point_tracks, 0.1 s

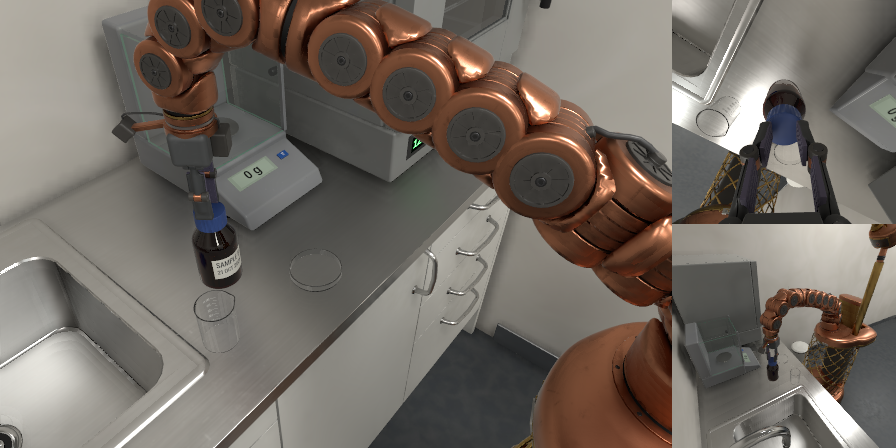R -191 -32 776, -1 75 66, 3 -66 75, 29. Camera 1558, 1 -75 -66
0: (191.9, 130.7, 0.696)
1: (201.8, 211.8, 0.757)
2: (208.9, 190.7, 0.794)

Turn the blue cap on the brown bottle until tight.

0: (191.1, 129.5, 0.694)
1: (200.2, 214.7, 0.749)
2: (210.0, 186.6, 0.798)
